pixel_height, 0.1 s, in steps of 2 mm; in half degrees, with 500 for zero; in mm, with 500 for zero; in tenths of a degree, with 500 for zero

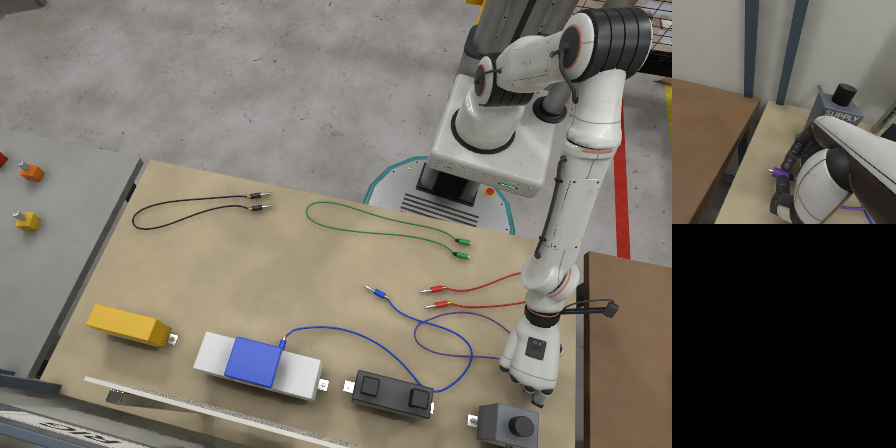R 453 1037 98, 33 93 -16, -41 0 -91, 0, tips 25 51 154, 26 79 156, 9 62 92, -14 58 82, -31 59 74. Base. Camera 1875, -1 90 43, 100 1 0

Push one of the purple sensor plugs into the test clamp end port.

R535375429500507500500t502520490i504481489m500500498r500502498l500501498 B500500500
